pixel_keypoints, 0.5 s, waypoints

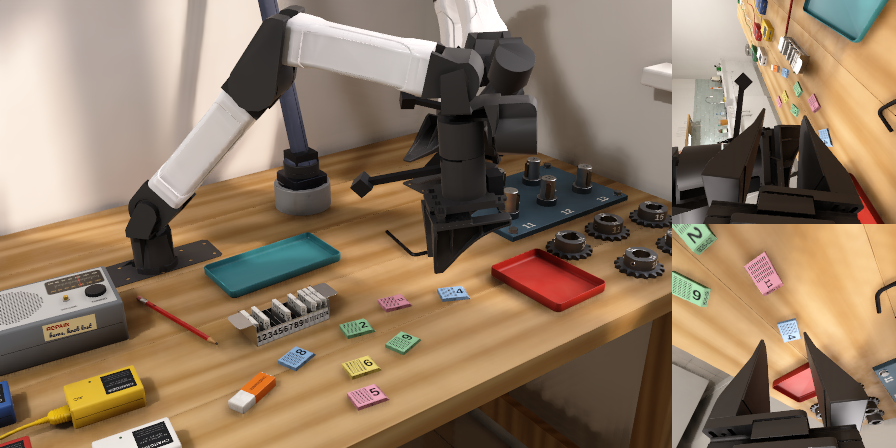R 135 45 1006, 12 89 44, -7 -43 90, 44. L 114 -82 1068, -59 69 -42, 31 68 67, 42. Camera 1347, -3 -90 -44

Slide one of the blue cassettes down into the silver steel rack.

R605451518617586519604552517 L620336500581434497573394503
